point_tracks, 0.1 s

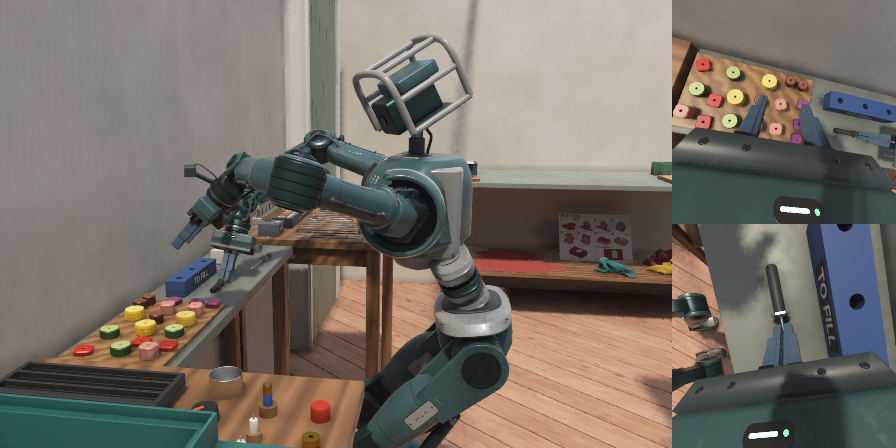R -295 140 1588, -20 95 -24, -98 -17 13, 2. L -330 34 1292, -67 70 25, 15 -20 97, 46. Base. Camera 1264, 0 -98 -21
0: (234.8, 232.7, 1.616)
1: (228.1, 276.7, 1.586)
2: (220.1, 275.1, 1.589)
10: (217.0, 199.5, 1.262)
11: (188.3, 235.4, 1.323)
12: (176.1, 242.2, 1.260)
base: (0.000, 0.000, 0.000)

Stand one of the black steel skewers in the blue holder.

0: (234.9, 232.7, 1.616)
1: (227.8, 276.6, 1.586)
2: (220.5, 275.2, 1.589)
